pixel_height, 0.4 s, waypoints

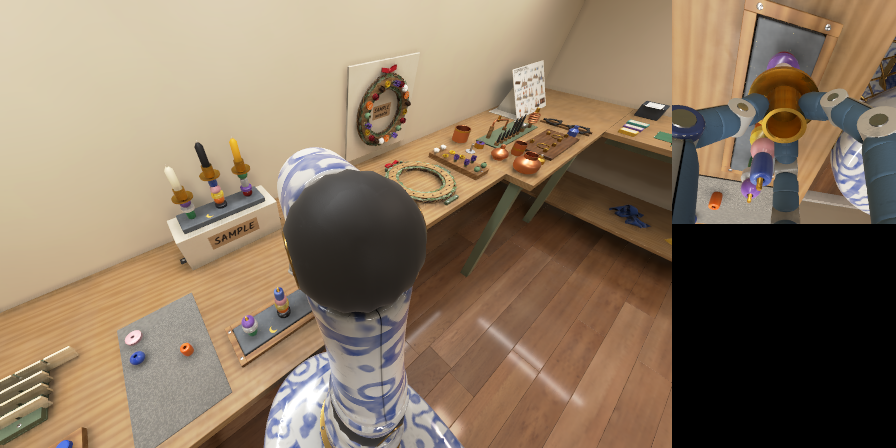R -70 535 399, 0 100 0, 39 0 -92, 22, tips 0 -20 146, 18 10 146, -14 10 146. Base. Camera 682, 0 69 72, 100 0 0

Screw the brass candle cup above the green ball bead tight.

R307267146500500500509t500494500i504503500m495503500 B500500500
